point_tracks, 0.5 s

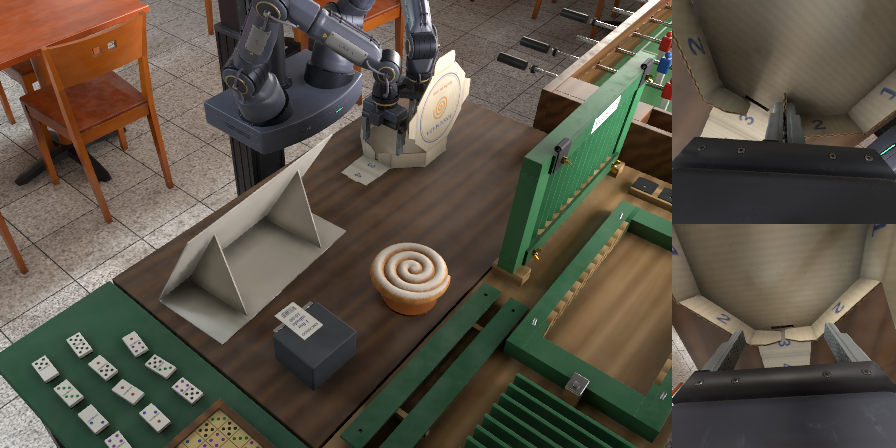R 125 -219 1697, 0 74 68, 75 44 -49, 101. L 226 -310 1841, -1 74 68, -99 -12 11, 2. Base. Camera 1046, 0 -74 -68
0: (384.0, 102.7, 1.616)
1: (364.3, 132.9, 1.726)
2: (399.8, 150.2, 1.667)
10: (416.6, 79.6, 1.760)
11: (408.7, 116.0, 1.842)
12: (416.3, 116.7, 1.840)
base: (0.000, 0.000, 0.000)

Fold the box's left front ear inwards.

0: (383.3, 105.5, 1.622)
1: (363.6, 135.5, 1.733)
2: (399.1, 152.7, 1.674)
10: (420.2, 78.4, 1.766)
11: (413.1, 115.7, 1.845)
12: (419.5, 114.6, 1.849)
